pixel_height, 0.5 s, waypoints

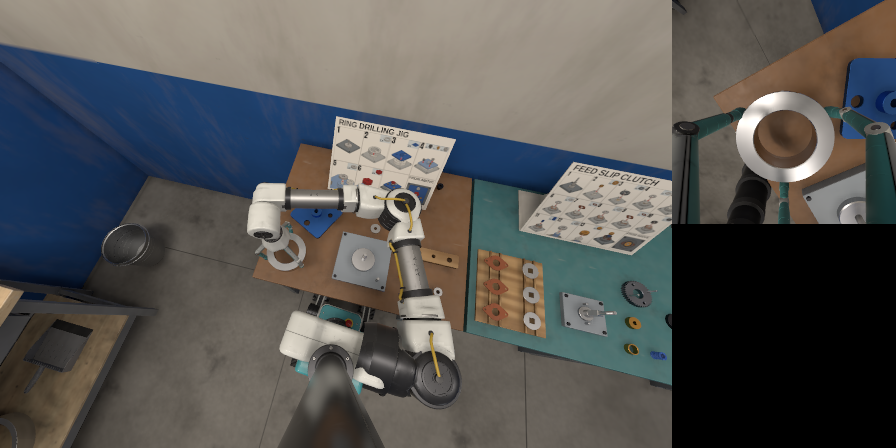R -181 876 231, 0 100 0, 95 0 32, 133, tips 0 -70 200, 63 36 200, -66 38 200. Base. Camera 954, 0 93 36, 100 0 0

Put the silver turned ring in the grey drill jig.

R342250134500501500485t500540498i444469493m558466494 B500500500
